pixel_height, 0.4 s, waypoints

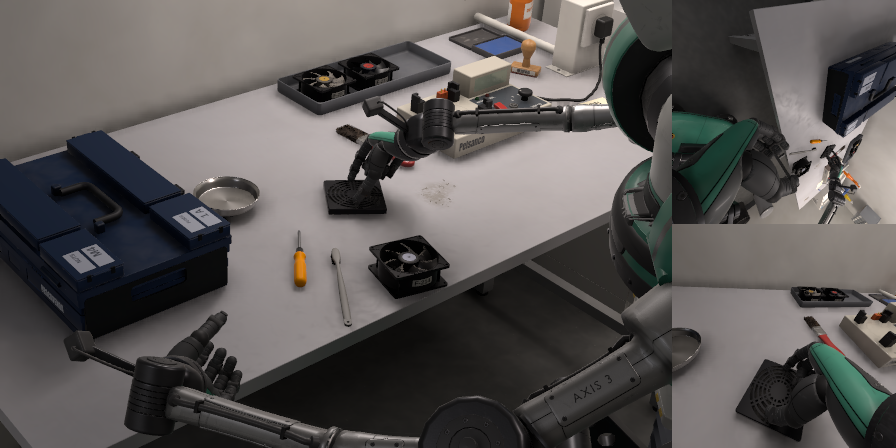R 73 936 1635, -46 89 -6, -13 0 99, 39, tips 16 10 125, 15 83 126, 6 44 73, -10 40 66, -22 39 59. L -109 811 1046, 38 -7 92, 21 -96 -16, 40, tips 15 -19 124, 21 -74 125, 4 -74 125, -13 -75 122, -27 -77 109. Camera 965, 2 53 85, 100 -4 0

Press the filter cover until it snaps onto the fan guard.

R358166067501501499516t499490500i500511500m500500501r500500501l500500501 L213336155500500500500t500501500i500500500m500500500r500499500l500500500
